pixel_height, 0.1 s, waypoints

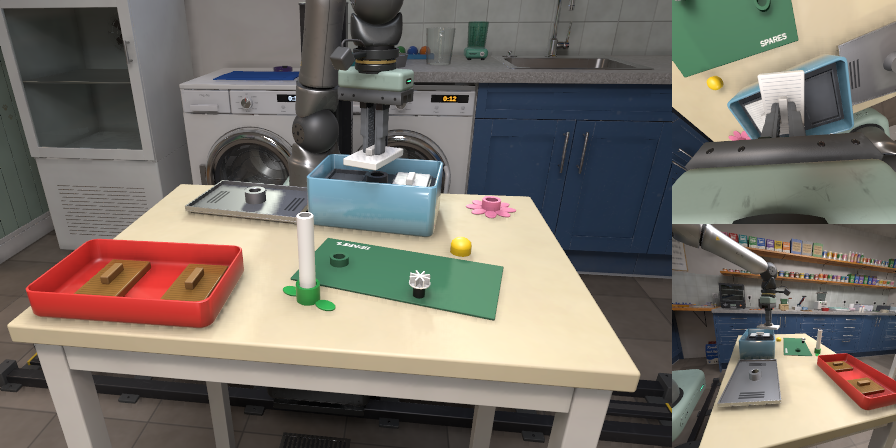R 60 216 785, 0 100 -1, -85 0 53, 11. Camera 360, 0 41 91, 100 1 0

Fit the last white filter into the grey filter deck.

R348147127501483500489
